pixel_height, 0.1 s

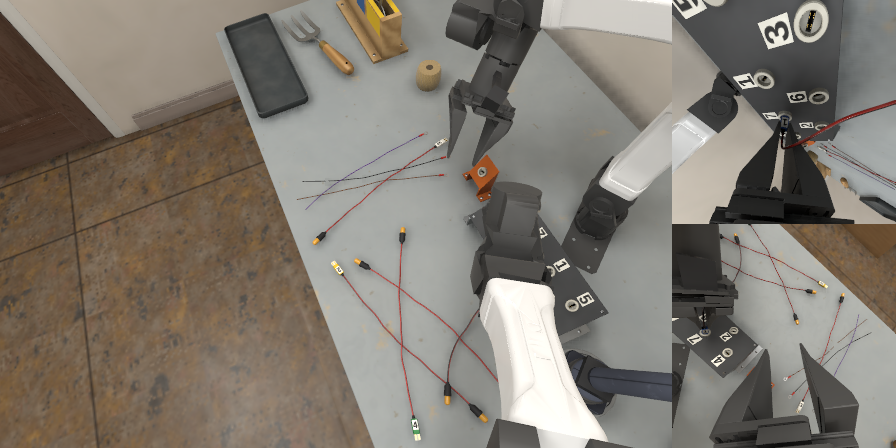R 152 565 392, -34 82 -45, -93 -23 27, 40. L 254 662 278, 46 63 63, -87 46 17, 10. Camera 746, -8 89 44, 100 9 0

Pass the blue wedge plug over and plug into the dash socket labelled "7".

R462154181500500500500 L524241084500500500535
